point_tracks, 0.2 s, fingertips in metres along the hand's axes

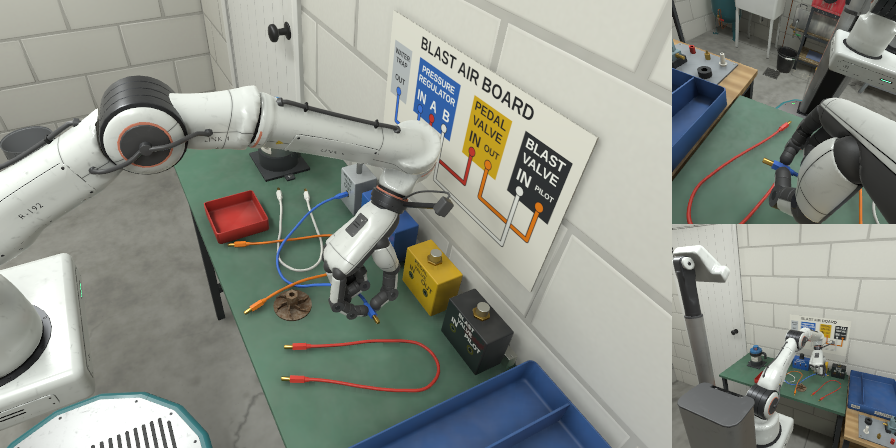R 59 157 867, 19 88 44, -92 32 -24, 0, tips 24 52 154, 26 78 157, 9 64 90, -14 60 81, -31 59 73. Base. Camera 796, 1 -74 -67
0: (356.5, 253.9, 0.813)
1: (373.1, 309.1, 0.869)
2: (362.9, 313.1, 0.864)
3 thumb: (0.024, 0.052, 0.154)
4 index: (0.026, 0.078, 0.157)
5 middle: (0.009, 0.064, 0.090)
6 ring: (-0.014, 0.060, 0.081)
7 little: (-0.031, 0.059, 0.073)
base: (0.000, 0.000, 0.000)

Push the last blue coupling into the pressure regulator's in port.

0: (355.2, 225.6, 0.804)
1: (376.1, 280.9, 0.861)
2: (366.2, 285.7, 0.857)
3 thumb: (0.024, 0.056, 0.152)
4 index: (0.027, 0.075, 0.154)
6 ring: (-0.015, 0.060, 0.081)
